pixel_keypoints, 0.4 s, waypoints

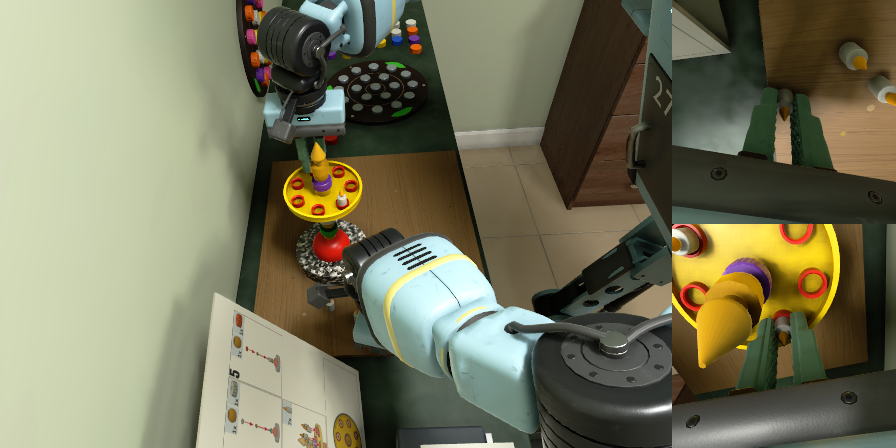R -35 -96 755, 8 64 76, -100 3 8, 13. L 69 181 736, 9 64 76, 28 -75 60, 13. Base. Camera 1535, -8 -64 -77

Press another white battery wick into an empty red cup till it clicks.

R467314498483407499471408498 L542612499545663494542680504 B500500500
